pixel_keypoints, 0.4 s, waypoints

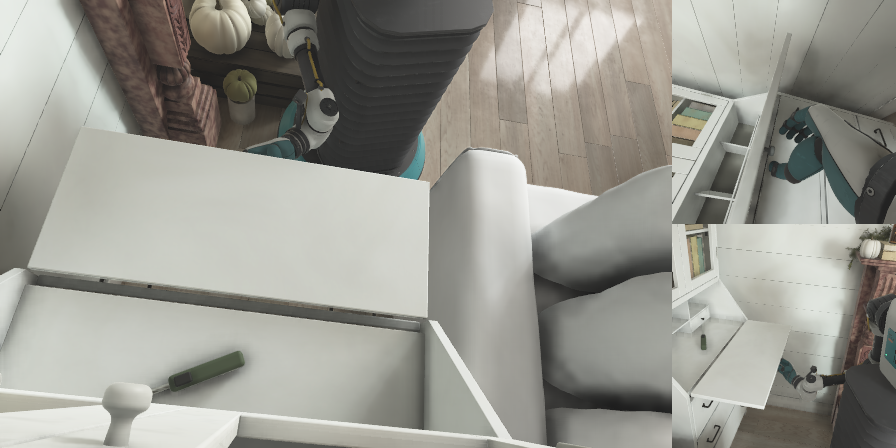R -162 -86 861, -2 74 -68, -100 0 4, 46, tips 15 16 124, 21 77 126, 4 77 125, -13 78 122, -27 79 109. Camera 1535, 15 -36 -92

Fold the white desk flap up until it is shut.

R428376490433431489408432489t500507499i499495499m500498499r500497500l500497500
